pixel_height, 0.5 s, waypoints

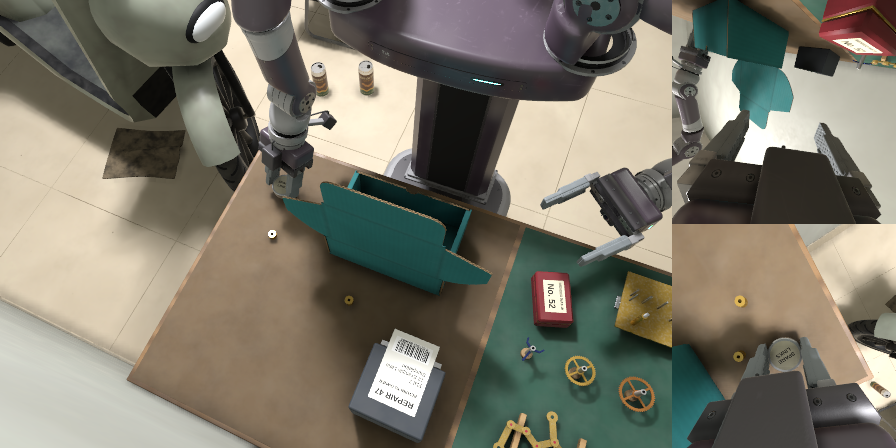R -187 893 500, -23 94 -25, -72 0 69, 45. L 289 773 332, -92 7 -38, 38 4 -92, 94. Base. Camera 926, -8 91 42, 100 9 0

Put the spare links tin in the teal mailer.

R280171076500500500490 L568228152500500500500
